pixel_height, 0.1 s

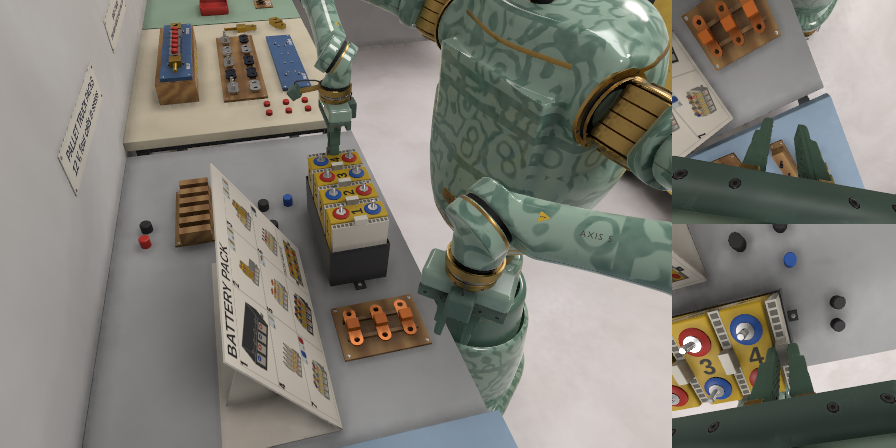R -1 596 902, -2 100 -1, -23 0 97, 11. L 169 558 388, -1 100 -1, 90 0 -44, 26. Base. Camera 772, 1 68 74, 100 -1 0

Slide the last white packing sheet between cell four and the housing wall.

R332147174500500500515 L452328216500500500506 B500500500
